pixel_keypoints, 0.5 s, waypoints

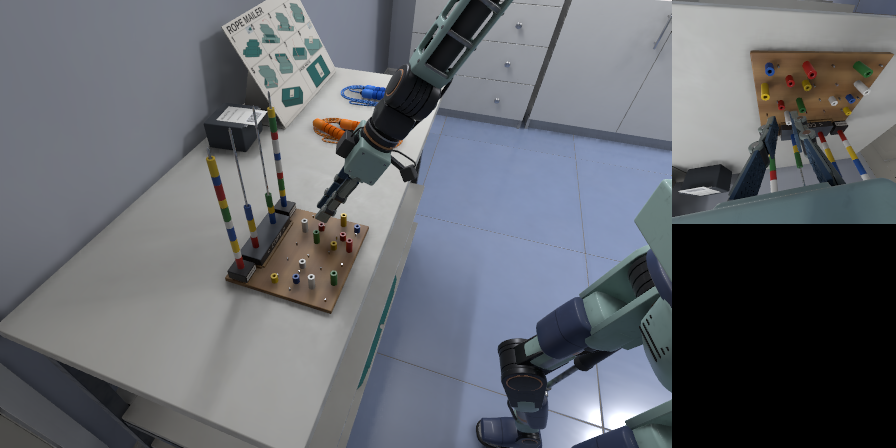R -20 -33 786, -49 61 62, -7 69 -72, 24. Camera 1379, -1 -72 -70

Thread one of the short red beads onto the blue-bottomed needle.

R515435535
